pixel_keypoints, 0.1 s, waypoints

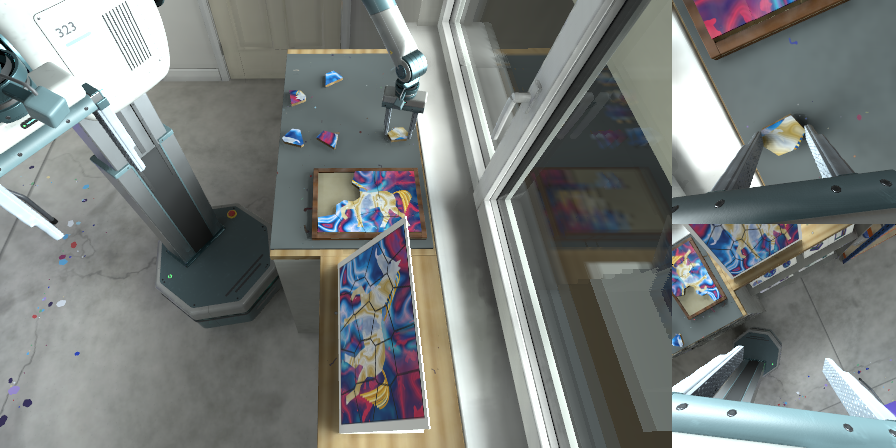R -334 -42 534, 0 50 87, -58 71 -40, 128. L 208 -309 1297, 0 50 87, -97 -20 12, 67. Base. Camera 1004, 0 -50 -87

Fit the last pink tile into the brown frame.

R201363500301403500212510500 L563318473547355477569365474 B500501500
